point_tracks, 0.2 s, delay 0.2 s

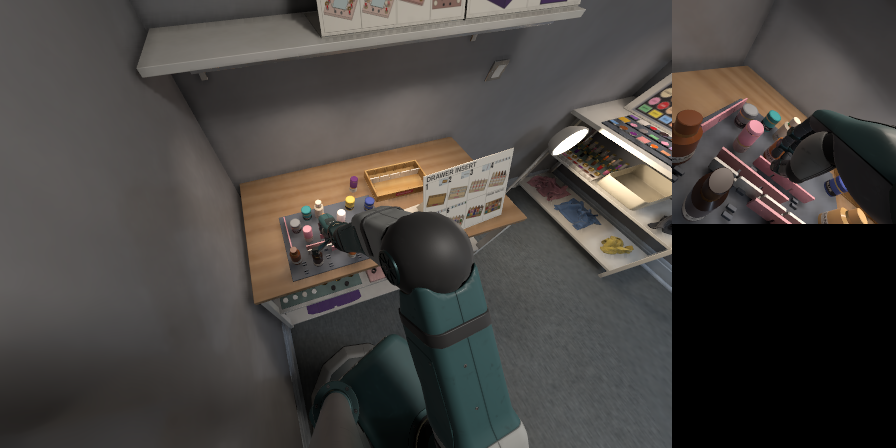R -41 35 836, -10 44 89, -30 -87 40, 1, tips 15 39 124, 23 55 125, 6 56 125. Base. Head 53 58. Camera 851, 0 -54 -84
0: (326.1, 217.5, 0.729)
1: (324.8, 234.9, 0.831)
2: (323.2, 229.9, 0.840)
3: (0.015, 0.039, 0.124)
4: (0.023, 0.055, 0.125)
5: (0.006, 0.056, 0.125)
base: (0.000, 0.000, 0.000)
head: (0.919, 1.006)

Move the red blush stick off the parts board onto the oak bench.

0: (342.6, 225.2, 0.736)
1: (340.6, 237.6, 0.846)
2: (339.0, 232.8, 0.852)
3: (0.015, 0.042, 0.123)
4: (0.023, 0.053, 0.125)
5: (0.006, 0.054, 0.124)
head: (0.918, 1.006)
